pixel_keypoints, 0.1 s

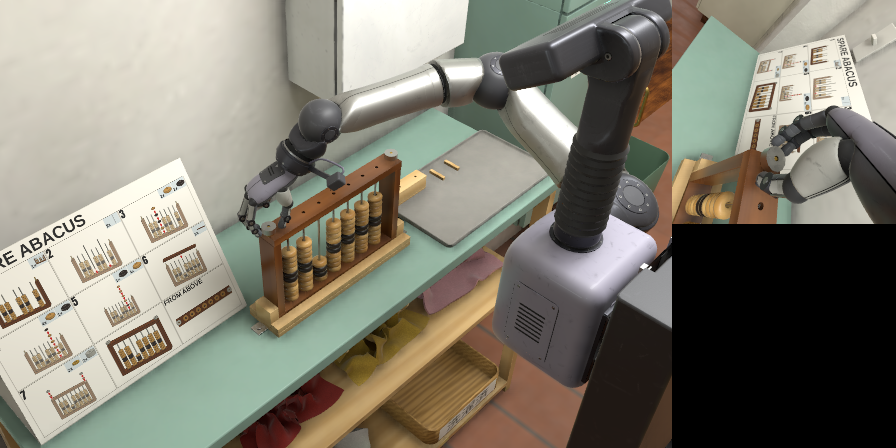R -109 3 1294, 1 74 67, -95 21 -22, 28, tips 12 19 104, 20 60 105, 5 60 105, -8 34 55. Base. Camera 1086, 0 -75 -66

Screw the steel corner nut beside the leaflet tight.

R427414500441490505423511495t500502500i500497500m500498500r500500500 B500500500
